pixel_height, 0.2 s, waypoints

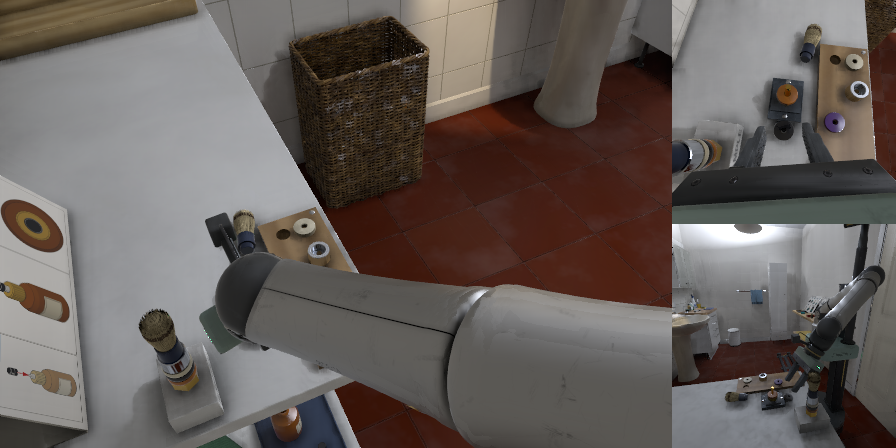R -142 567 387, -24 84 50, 84 -8 54, 47. Camera 636, -5 73 69, 100 6 0

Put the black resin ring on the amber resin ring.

R251315065500500500500
